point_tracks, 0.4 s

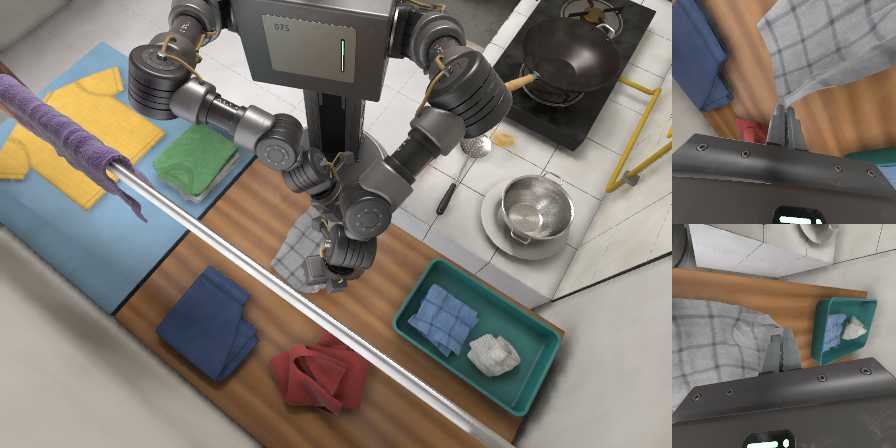R 59 -7 925, 56 47 68, 77 0 -64, 2. L -34 127 869, -29 42 86, 93 -8 35, 2. Base. Camera 1751, -1 -38 -93
0: (330.8, 193.2, 0.843)
1: (356.7, 220.1, 0.932)
2: (364.4, 220.1, 0.918)
10: (335.3, 263.2, 0.766)
11: (324.1, 281.3, 0.873)
12: (314.5, 282.7, 0.865)
base: (0.000, 0.000, 0.000)

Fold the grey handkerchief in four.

0: (340.4, 200.0, 0.842)
1: (365.8, 226.3, 0.930)
2: (373.0, 226.4, 0.917)
10: (346.3, 269.8, 0.766)
11: (333.0, 288.0, 0.872)
12: (324.4, 289.8, 0.864)
